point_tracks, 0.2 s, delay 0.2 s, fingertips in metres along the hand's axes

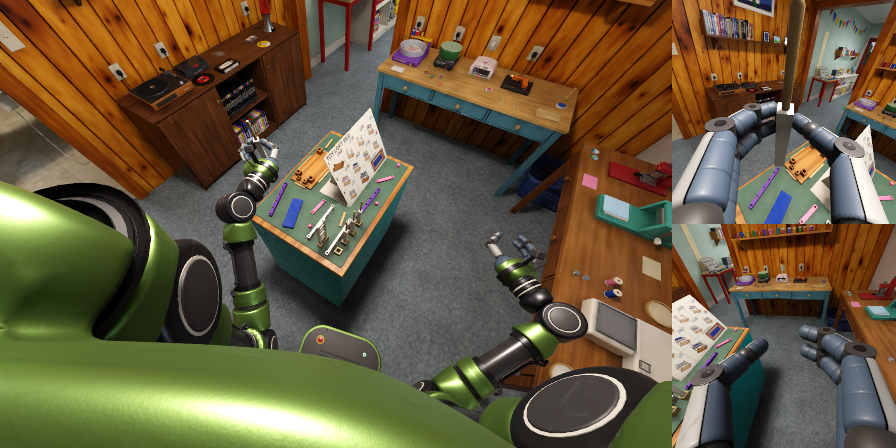R 489 43 664, 36 -65 67, 93 31 -20, 34, tips 0 -26 145, 12 25 146, -12 25 146. L -228 -233 686, -26 -80 54, 96 -24 10, 11, tips 0 15 145, 12 -14 146, -12 -14 147. Base. Camera 1025, 0 -49 -87
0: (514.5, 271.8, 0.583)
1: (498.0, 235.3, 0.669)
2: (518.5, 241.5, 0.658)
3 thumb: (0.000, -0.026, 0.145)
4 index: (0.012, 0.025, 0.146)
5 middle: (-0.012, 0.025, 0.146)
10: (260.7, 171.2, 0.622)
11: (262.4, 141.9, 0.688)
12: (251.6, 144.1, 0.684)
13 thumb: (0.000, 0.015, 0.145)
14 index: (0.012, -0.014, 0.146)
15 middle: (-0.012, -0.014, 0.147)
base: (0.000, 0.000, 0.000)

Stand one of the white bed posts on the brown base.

0: (513.9, 271.6, 0.583)
1: (497.6, 235.2, 0.669)
2: (518.0, 241.4, 0.658)
4 index: (0.012, 0.025, 0.147)
5 middle: (-0.012, 0.025, 0.147)
10: (260.1, 171.2, 0.622)
11: (259.9, 142.4, 0.687)
12: (253.1, 143.8, 0.685)
13 thumb: (0.000, 0.006, 0.142)
14 index: (0.012, -0.007, 0.144)
15 middle: (-0.012, -0.006, 0.144)
base: (-0.013, 0.105, -0.124)
